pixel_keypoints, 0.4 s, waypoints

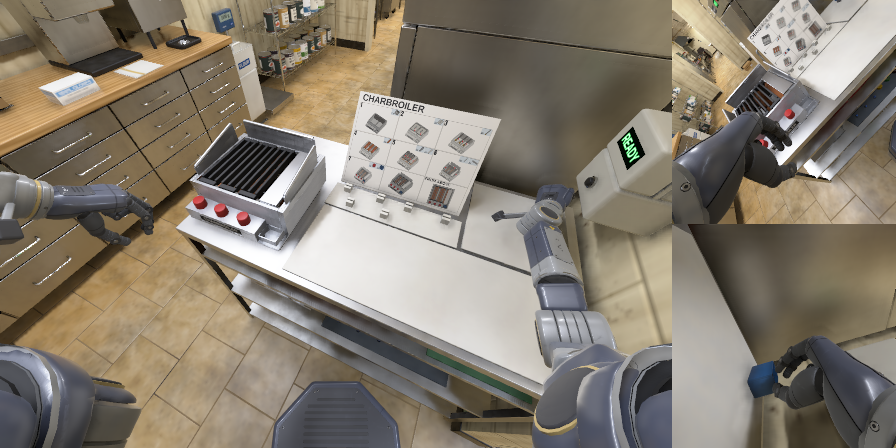R 661 -53 775, 73 29 62, 24 -96 16, 14, tips 15 33 124, 24 61 125, 6 61 125, -10 40 66, -22 39 60. L -401 19 506, 1 61 79, -65 60 -46, 25, tips 15 -27 125, 24 -66 126, 7 -67 125, -10 -40 66, -21 -39 60. Base. Head 0 52. Camera 647, 0 -61 -79

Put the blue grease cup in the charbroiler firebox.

R708455505716482504718471502t500500500i500499500m500500500r500500500l500500500 L253448502287525499312501504t500501499i500500500m500500500l500500500 B500499500
